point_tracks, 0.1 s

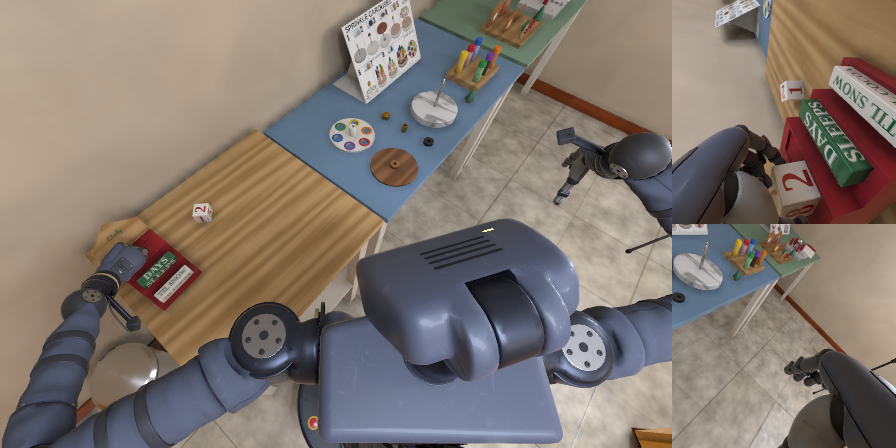R 517 -97 725, -2 49 87, 51 -75 43, 96, tips 15 -12 123, 21 106 124, 4 106 125, -13 107 122, -28 104 102. L -544 96 840, -59 -3 81, -58 71 -40, 36, tips 15 -11 124, 15 -81 125, 7 -43 74, -10 -40 65, -21 -39 59. Base. Camera 906, 2 -49 -87
0: (602.7, 142.8, 0.621)
1: (557.8, 198.5, 0.701)
2: (568.2, 163.2, 0.750)
3: (0.015, -0.012, 0.123)
4: (0.021, 0.106, 0.124)
5: (0.004, 0.106, 0.125)
6: (-0.013, 0.107, 0.122)
7: (-0.028, 0.104, 0.102)
10: (131.1, 265.6, 0.743)
11: (118.5, 267.6, 0.829)
12: (136.3, 251.5, 0.851)
13: (0.015, -0.011, 0.124)
14: (0.015, -0.081, 0.125)
15: (0.007, -0.043, 0.074)
16: (-0.010, -0.040, 0.065)
17: (-0.021, -0.039, 0.059)
base: (0.000, 0.000, 0.000)

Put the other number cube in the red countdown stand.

10: (131.3, 265.7, 0.740)
11: (118.4, 267.8, 0.825)
12: (136.5, 251.5, 0.847)
14: (0.015, -0.082, 0.125)
15: (0.007, -0.044, 0.074)
16: (-0.010, -0.040, 0.066)
17: (-0.021, -0.039, 0.060)
